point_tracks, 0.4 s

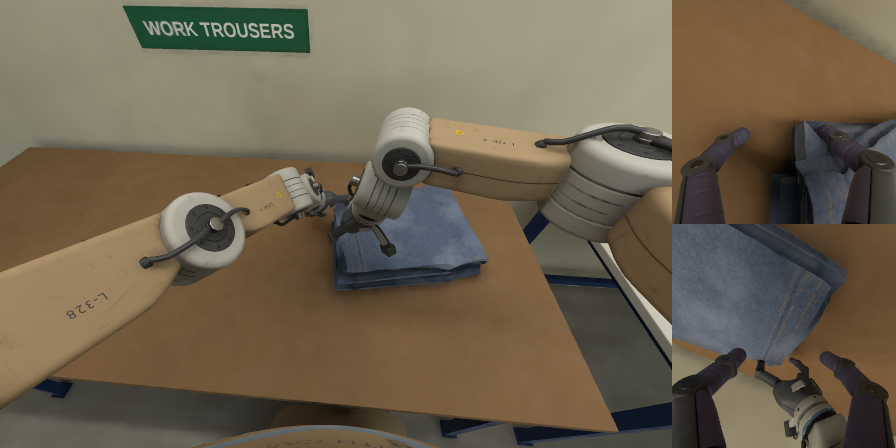R 41 9 603, -10 23 97, -88 44 -20, 81, tips 0 -50 146, 0 48 147. L -14 -47 785, 25 6 97, 92 -32 -22, 75, tips 0 46 146, 0 -45 147. Base. Head 3 49. Camera 1414, 0 -66 -75
0: (364.3, 212.4, 0.487)
1: (372.8, 217.2, 0.613)
2: (333.4, 237.4, 0.593)
3: (0.000, -0.050, 0.146)
4: (0.000, 0.048, 0.147)
10: (316.8, 201.1, 0.669)
11: (345.3, 201.1, 0.775)
12: (315.2, 212.1, 0.796)
13: (0.000, 0.046, 0.146)
14: (0.000, -0.045, 0.147)
base: (0.000, 0.000, 0.000)
head: (0.058, 0.848)

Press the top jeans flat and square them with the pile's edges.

0: (376.7, 226.2, 0.458)
1: (378.7, 222.0, 0.584)
2: (349.5, 251.2, 0.568)
3: (0.000, -0.044, 0.146)
4: (0.000, 0.041, 0.147)
10: (316.7, 201.8, 0.670)
11: (344.5, 202.2, 0.776)
12: (315.4, 212.6, 0.796)
13: (0.000, 0.043, 0.146)
